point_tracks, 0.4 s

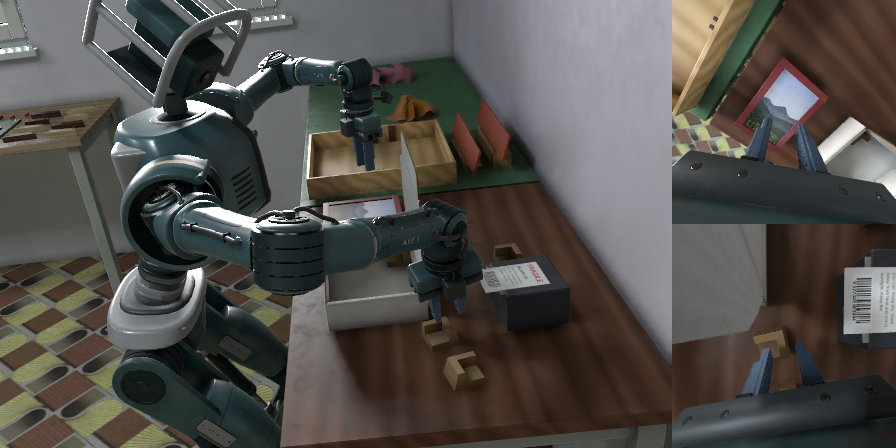R 192 146 1154, 16 71 69, 94 -33 12, 32. L 68 -142 1558, 13 88 46, 44 36 -82, 32. Base. Camera 747, -12 -88 -46
0: (443.3, 261.6, 1.072)
1: (433.2, 313.7, 1.151)
2: (460.9, 303.3, 1.157)
10: (358.7, 112.2, 1.504)
11: (369.9, 165.1, 1.537)
12: (359.0, 158.6, 1.580)
base: (0.000, 0.000, 0.000)

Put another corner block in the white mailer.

0: (444.2, 271.7, 1.082)
1: (435.7, 322.2, 1.162)
2: (459.8, 312.8, 1.168)
10: (358.8, 112.2, 1.503)
11: (370.0, 165.1, 1.537)
12: (359.1, 158.6, 1.580)
